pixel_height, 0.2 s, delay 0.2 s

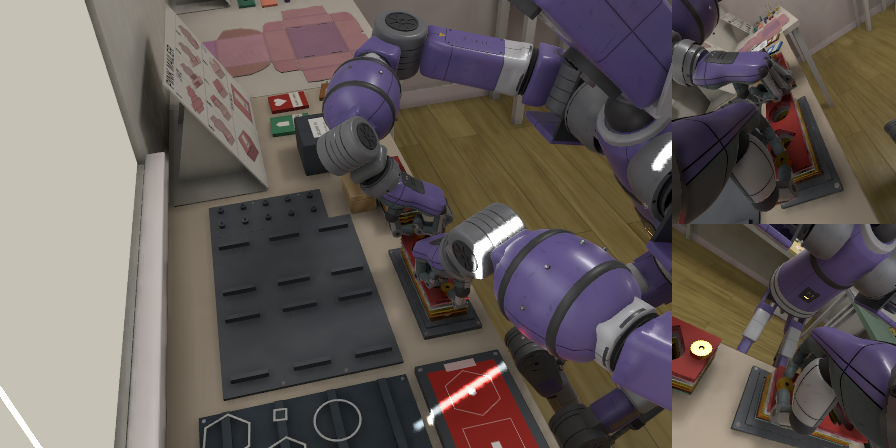R 94 666 770, 2 100 0, 100 -2 2, 7, tips 18 31 106, 18 62 107, 6 44 72, -10 40 63. L 117 666 640, -1 100 2, 37 2 -93, 6, tips 18 -31 106, 18 -61 107, 6 -44 72, -10 -40 64. Base. Camera 717, -4 63 77, 100 7 0

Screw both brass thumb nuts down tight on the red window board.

R418236051500597500493t501509497i502490496m500500495r500500495 L444292050500597500494t501489496i502511496m500500495r500500496 B500500500
